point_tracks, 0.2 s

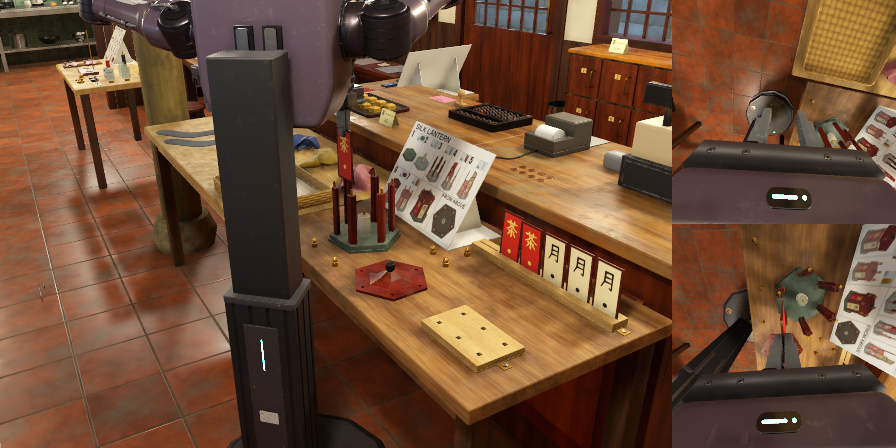R 22 -252 1714, 4 91 41, 83 -26 49, 2. L -344 -342 1812, 4 91 41, 82 -27 51, 36. Base. Camera 826, -4 -91 -41
0: (341.4, 86.9, 1.665)
1: (339.7, 131.5, 1.708)
2: (346.3, 130.1, 1.719)
10: (210.9, 62.7, 1.763)
11: (224.8, 103.2, 1.826)
12: (207.1, 106.5, 1.798)
base: (0.000, 0.000, 0.000)

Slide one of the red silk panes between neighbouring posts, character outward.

0: (338.2, 91.2, 1.671)
1: (336.6, 135.4, 1.716)
2: (342.6, 134.1, 1.726)
10: (211.0, 62.5, 1.762)
11: (224.9, 103.1, 1.826)
12: (207.2, 106.3, 1.797)
